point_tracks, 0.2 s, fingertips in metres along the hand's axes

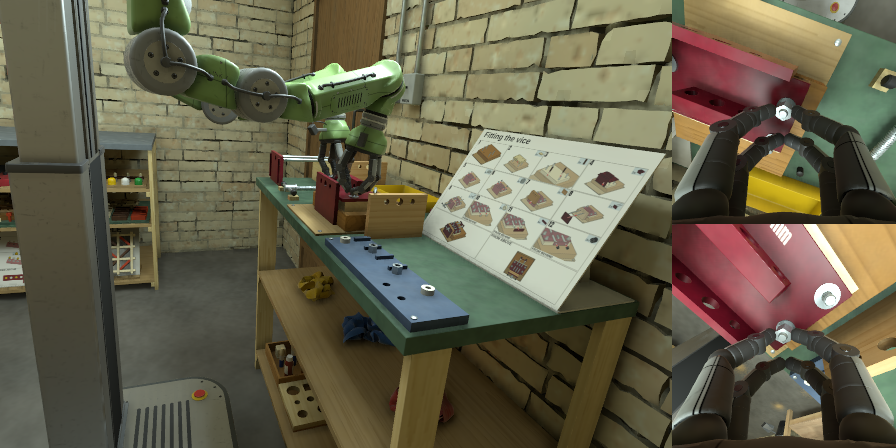R 41 -86 980, -28 92 27, 90 35 -27, 15, tips 19 -16 148, 18 15 146, -18 8 144, -18 -6 144. L 0 -140 1150, 2 99 17, -63 -12 77, 14, tips 18 14 146, 18 -16 148, -18 -6 144, -18 7 144. Base. Camera 1153, 8 -95 -29
0: (367.0, 138.7, 0.947)
1: (345.4, 184.9, 0.984)
2: (358.4, 189.7, 0.975)
3 thumb: (0.019, -0.016, 0.148)
4 index: (0.018, 0.015, 0.146)
5 middle: (-0.018, 0.008, 0.144)
6 ring: (-0.018, -0.006, 0.144)
10: (334.4, 130.2, 1.130)
11: (331.4, 173.5, 1.163)
12: (339.0, 173.8, 1.137)
13 thumb: (0.018, 0.014, 0.146)
14 index: (0.018, -0.016, 0.148)
15 middle: (-0.018, -0.006, 0.144)
16 ring: (-0.018, 0.007, 0.144)
base: (0.000, 0.000, 0.000)

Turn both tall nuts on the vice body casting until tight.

0: (369.8, 137.0, 0.949)
1: (347.9, 184.0, 0.975)
2: (362.3, 187.9, 0.981)
3 thumb: (0.019, -0.018, 0.148)
4 index: (0.018, 0.016, 0.146)
5 middle: (-0.018, 0.010, 0.144)
6 ring: (-0.018, -0.008, 0.144)
10: (335.0, 128.9, 1.131)
11: (327.6, 171.9, 1.160)
12: (339.3, 172.6, 1.145)
13 thumb: (0.018, 0.015, 0.146)
14 index: (0.018, -0.019, 0.147)
15 middle: (-0.018, -0.008, 0.143)
16 ring: (-0.018, 0.009, 0.143)
